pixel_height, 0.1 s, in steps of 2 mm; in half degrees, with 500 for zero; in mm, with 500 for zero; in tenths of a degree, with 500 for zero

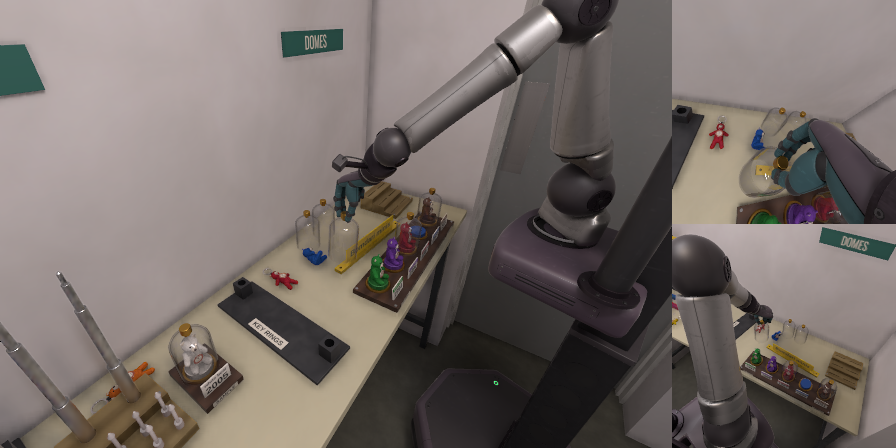R 21 422 711, -13 99 -7, -45 0 89, 16, tips 15 30 125, 24 60 126, 7 61 126, -10 41 61, -22 40 55. Base. Camera 1499, 0 54 84, 100 0 0

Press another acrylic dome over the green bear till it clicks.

R357206551500500498485t501506499i499496499m500497499r500500500l500500500
